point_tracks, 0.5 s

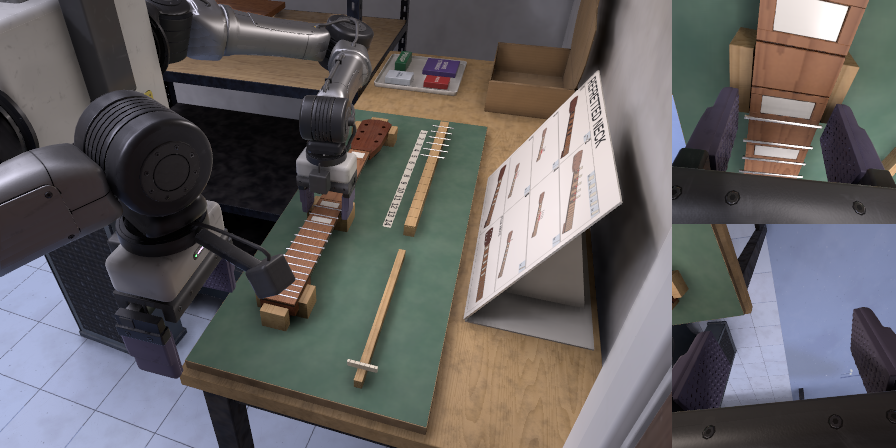R -135 85 482, 1 78 62, -29 60 -75, 94. L -15 -34 958, 1 78 62, 95 19 -25, 64. Base. Camera 638, -1 -78 -62
0: (159.6, 210.7, 0.407)
1: (216.5, 273.5, 0.525)
2: (154.4, 364.8, 0.439)
10: (325.3, 146.7, 0.883)
11: (348.8, 208.3, 0.947)
12: (305.1, 200.1, 0.968)
base: (0.000, 0.000, 0.000)

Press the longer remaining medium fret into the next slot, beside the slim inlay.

0: (159.8, 210.7, 0.407)
1: (216.7, 273.5, 0.524)
2: (154.6, 364.8, 0.439)
10: (357.1, 120.3, 0.910)
11: (378.0, 181.9, 0.974)
12: (334.8, 174.6, 0.995)
